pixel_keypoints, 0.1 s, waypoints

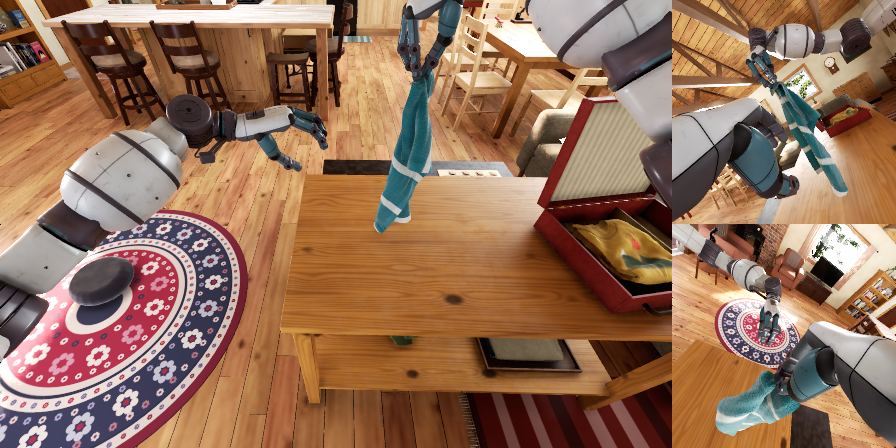R 170 -313 579, -1 70 71, -98 -14 13, 0, tips 21 49 154, 31 63 155, 7 62 154. L -67 -169 683, 62 42 66, -74 60 31, 62, tips 21 -17 153, 30 -99 155, 6 -100 155. Base. Head 0 45. Camera 1450, 0 -71 -71

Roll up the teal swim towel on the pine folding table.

R598156500590268499577267500t505538482i496475488m500489494 L432338497462405488482375500t500492500i500509500m500509500 B500500500 E501500
